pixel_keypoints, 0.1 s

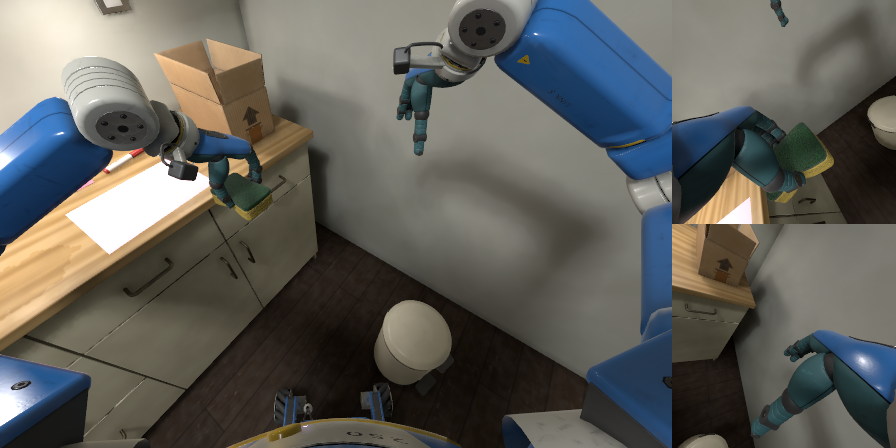R 135 -171 465, 0 64 77, -5 -76 64, 96, tips 15 -12 123, 21 106 124, 4 106 125. L -173 -62 477, -1 64 76, -54 64 -55, 42, tips 15 -14 125, 21 -71 126, 4 -71 126. Base. Head -3 50. Camera 1349, 0 -64 -77

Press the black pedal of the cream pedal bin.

R590244503580385503565335502 L385360503398459511416438494t500493500i500504499m500504499 B477497462
